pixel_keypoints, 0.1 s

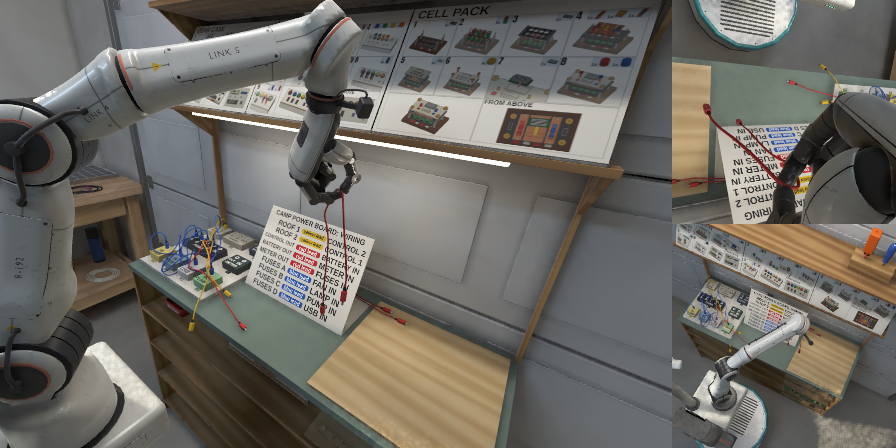R 16 -66 654, 50 46 74, -80 56 19, 0, tips 25 56 154, 27 74 156, 9 64 89, -14 61 79, -31 59 72. Base. Camera 662, 6 -91 -40

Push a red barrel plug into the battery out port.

R476403502510449501503457501t502511495i502489494m500500500r499500500l501500500 B499469499
